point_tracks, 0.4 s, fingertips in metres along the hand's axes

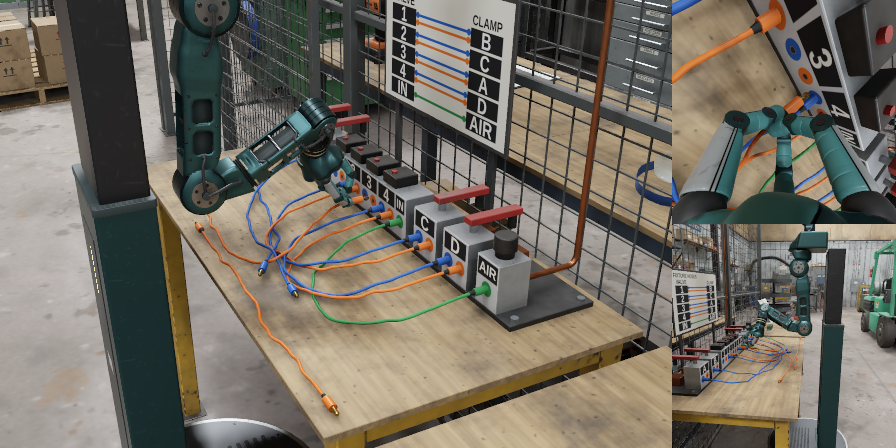R 25 -58 1732, 50 65 57, 75 0 -66, 5, tips 0 -9 152, -10 -6 133, -10 6 152. Base. Camera 1605, -2 -90 -44
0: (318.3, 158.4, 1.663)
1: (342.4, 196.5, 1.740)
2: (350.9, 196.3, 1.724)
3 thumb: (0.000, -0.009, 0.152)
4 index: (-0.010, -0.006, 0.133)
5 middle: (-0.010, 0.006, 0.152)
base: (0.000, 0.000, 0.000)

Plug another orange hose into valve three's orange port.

0: (319.6, 163.9, 1.681)
1: (343.1, 200.5, 1.759)
2: (350.3, 200.2, 1.747)
3 thumb: (0.000, 0.006, 0.143)
4 index: (-0.009, -0.005, 0.134)
5 middle: (0.005, -0.003, 0.142)
